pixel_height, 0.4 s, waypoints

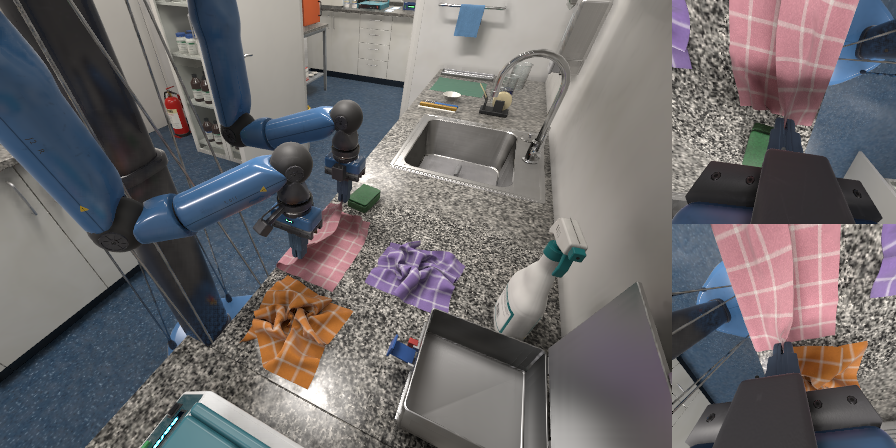R -79 507 484, -1 100 0, 90 1 -44, 2. L 26 508 692, 0 100 0, -89 0 45, 3. Base. Camera 580, 0 66 75, 100 -1 0

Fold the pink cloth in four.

R301251072500500499502 L345196072500500500503 B500500500
